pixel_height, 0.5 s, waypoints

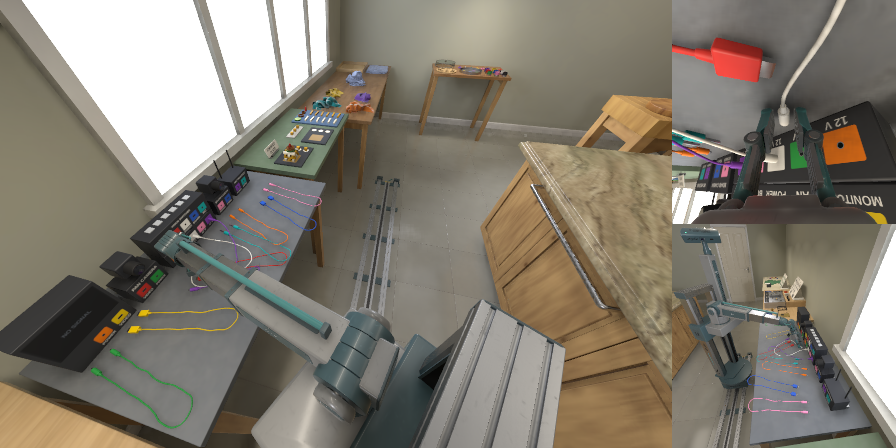R -606 785 564, -25 87 43, -86 0 -51, 23. Base. Camera 805, 0 73 69, 100 0 0

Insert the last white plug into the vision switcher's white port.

R194254020500500500477 B500500500
